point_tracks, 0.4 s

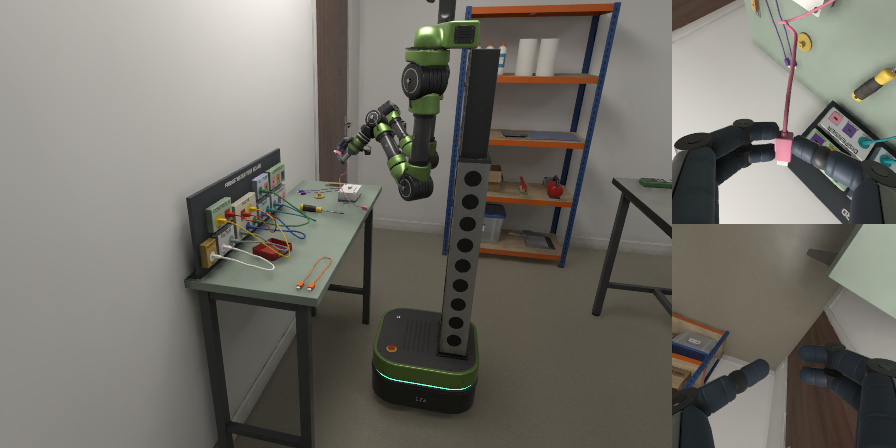R 319 -405 2322, -2 77 63, -95 18 -24, 26, tips 0 -22 130, 12 21 131, -12 21 131. L 9 -304 1903, -64 24 73, -19 87 -45, 10, tips 0 14 128, 12 -13 130, -12 -14 130. Base. Camera 1544, 0 -93 -37
0: (397.1, 126.5, 2.246)
1: (398.7, 146.5, 2.327)
2: (390.7, 147.7, 2.316)
3: (0.000, -0.022, 0.130)
4: (0.012, 0.021, 0.131)
5: (-0.012, 0.021, 0.131)
10: (355.6, 143.2, 1.815)
11: (336.4, 156.2, 1.896)
12: (337.7, 150.7, 1.909)
13: (0.000, 0.014, 0.128)
14: (0.012, -0.013, 0.130)
15: (-0.012, -0.014, 0.130)
base: (0.000, 0.000, 0.000)

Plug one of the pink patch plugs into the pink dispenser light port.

3: (0.000, -0.022, 0.129)
5: (-0.012, 0.022, 0.131)
10: (353.4, 131.2, 1.808)
11: (335.4, 147.5, 1.886)
12: (337.7, 145.7, 1.900)
13: (0.000, 0.007, 0.124)
14: (0.012, -0.003, 0.124)
15: (-0.012, -0.006, 0.126)
